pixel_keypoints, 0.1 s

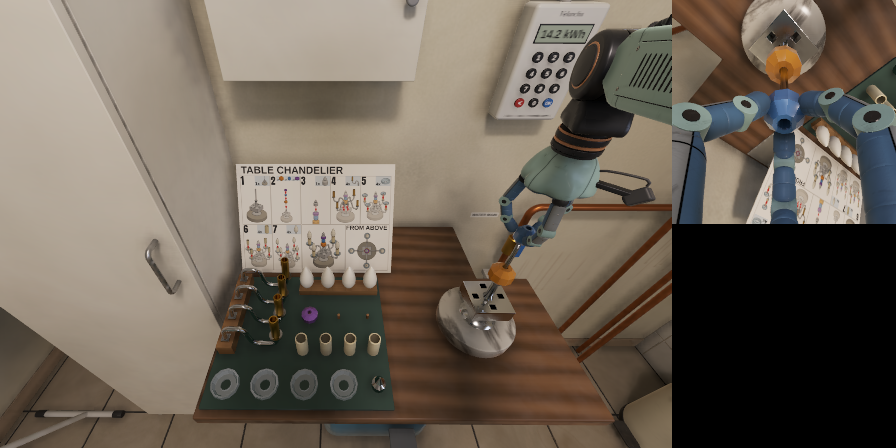R 329 11 489, 0 76 65, -97 17 -19, 25, tips 0 -20 146, 18 10 146, -18 10 146. Base. Head 0 41. Camera 636, 0 -75 -66

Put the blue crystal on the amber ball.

R723420505695508502681513508t500515492i479489488m520489489 B500500500
